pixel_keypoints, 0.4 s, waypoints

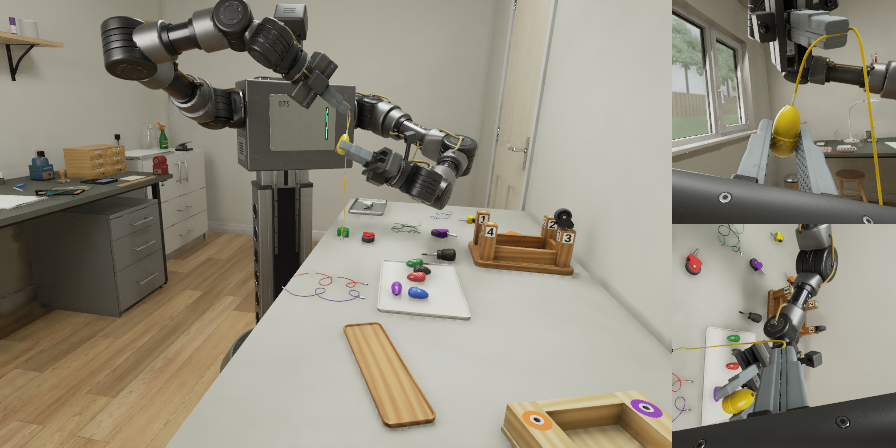R 16 -264 929, 71 45 54, 59 -80 -12, 0. L 16 -169 907, -90 -37 -22, -25 4 97, 23. Base. Camera 406, 3 -96 -28

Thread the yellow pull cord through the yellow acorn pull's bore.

R467274500503332500510317500 L555405502507374490509371515 B500500500
